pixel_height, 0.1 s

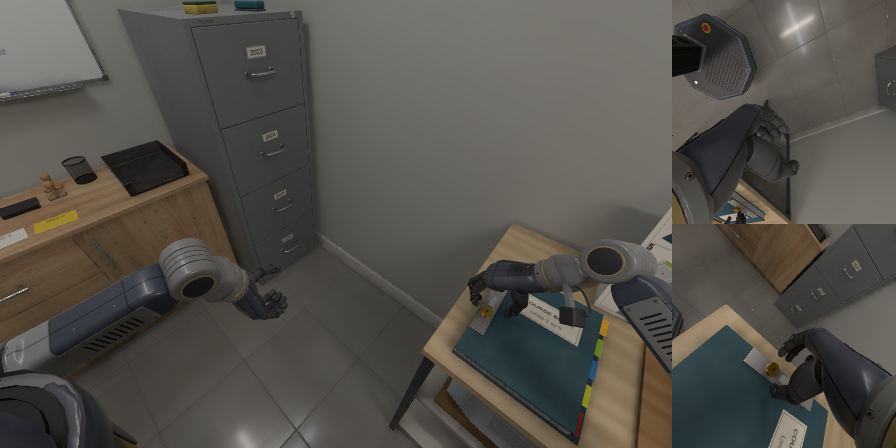R 343 527 325, 10 99 2, -79 7 61, 45, tips 15 17 125, 24 77 126, 6 77 126, -10 40 66, -21 39 59. L -136 495 362, 49 43 76, 17 -90 40, 47, tips 15 -16 124, 21 -78 125, 4 -78 125, -13 -78 122, -28 -80 109. Base. Camera 596, 0 66 75, 100 0 0

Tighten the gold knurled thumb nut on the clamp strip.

R493302073499461487499t500500500i500501500m500500500r500500499l500499501 L274281102500500500499t500500500i500500500m500500500r500500500l500500500 B500500500
